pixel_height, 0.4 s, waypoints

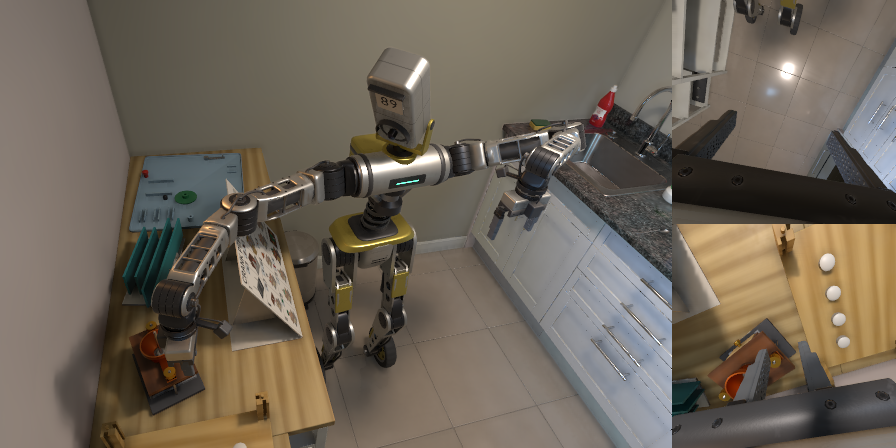R -240 834 487, 0 100 0, 14 0 -99, 35. L 517 703 827, 0 100 0, 93 0 37, 110. Base. Camera 1047, 5 66 75, 100 -8 0

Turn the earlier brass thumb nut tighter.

R170357187500447500500 L510229343 B500500500
